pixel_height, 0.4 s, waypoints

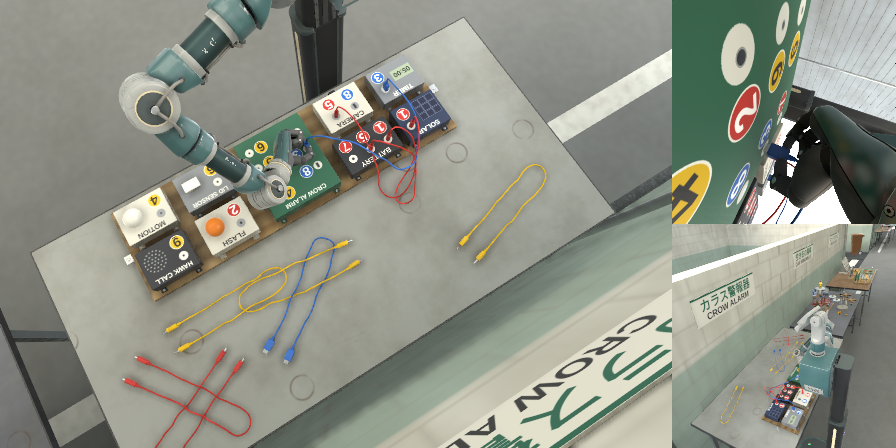R -68 1126 496, 77 46 44, -52 4 85, 6, tips 19 32 107, 18 60 109, 6 45 63, -10 43 56, -22 42 51. Base. Camera 1187, 0 97 24, 100 0 0

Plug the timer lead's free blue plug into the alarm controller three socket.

R308144051500500500494t503526483i506476481m500500501r500500500l500500500 B500500500
